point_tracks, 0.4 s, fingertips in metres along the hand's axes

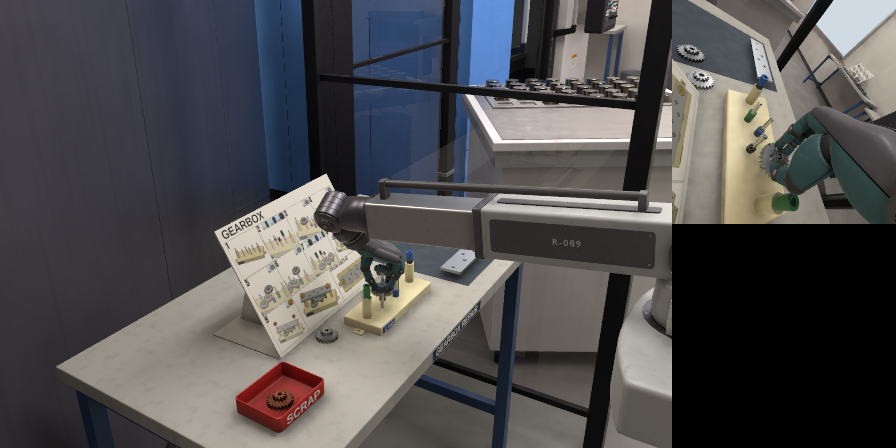R 106 134 1433, 5 91 40, 95 -16 26, 19, tips 15 30 122, 24 64 123, 6 64 123, -8 29 63, -17 31 56. Base. Camera 778, -3 -92 -39
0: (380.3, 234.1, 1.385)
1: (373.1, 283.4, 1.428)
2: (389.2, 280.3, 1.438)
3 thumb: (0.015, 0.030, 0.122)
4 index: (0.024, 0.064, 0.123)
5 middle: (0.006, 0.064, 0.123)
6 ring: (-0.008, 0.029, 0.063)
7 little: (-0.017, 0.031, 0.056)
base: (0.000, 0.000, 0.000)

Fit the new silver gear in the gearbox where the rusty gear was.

0: (380.6, 246.3, 1.397)
1: (376.4, 294.2, 1.442)
2: (386.4, 292.2, 1.448)
3 thumb: (0.016, 0.042, 0.118)
4 index: (0.023, 0.058, 0.122)
5 middle: (0.006, 0.058, 0.121)
6 ring: (-0.008, 0.029, 0.062)
7 little: (-0.017, 0.032, 0.057)
